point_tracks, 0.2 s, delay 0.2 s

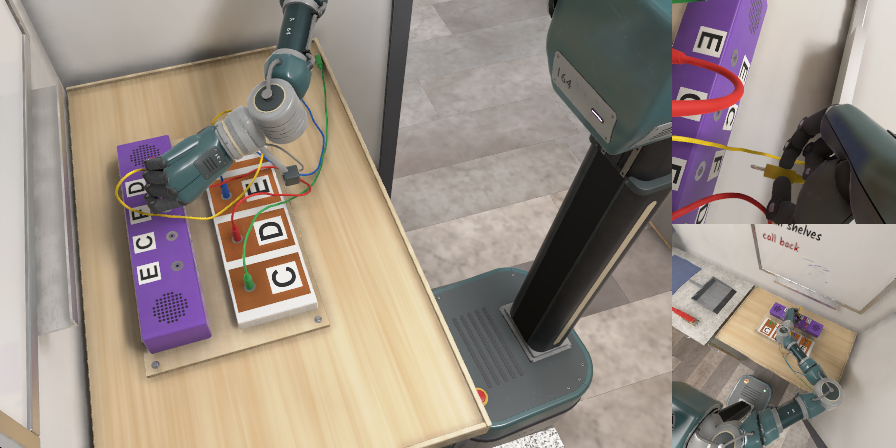R -273 -56 891, -85 8 51, -31 72 -62, 1, tips 18 35 106, 20 56 108, 7 45 62, -10 42 56, -22 41 51. Base. Camera 824, -1 -58 -82
0: (210.7, 175.5, 0.829)
1: (153.1, 180.1, 0.897)
2: (146.1, 189.8, 0.884)
3: (0.018, 0.035, 0.106)
4: (0.020, 0.056, 0.108)
5: (0.007, 0.045, 0.062)
6: (-0.010, 0.042, 0.056)
7: (-0.022, 0.041, 0.051)
base: (0.000, 0.000, 0.000)

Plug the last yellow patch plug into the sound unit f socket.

0: (212.7, 181.8, 0.864)
1: (156.8, 185.8, 0.931)
2: (150.3, 195.0, 0.919)
3: (0.018, 0.041, 0.103)
4: (0.020, 0.050, 0.104)
7: (-0.021, 0.041, 0.052)
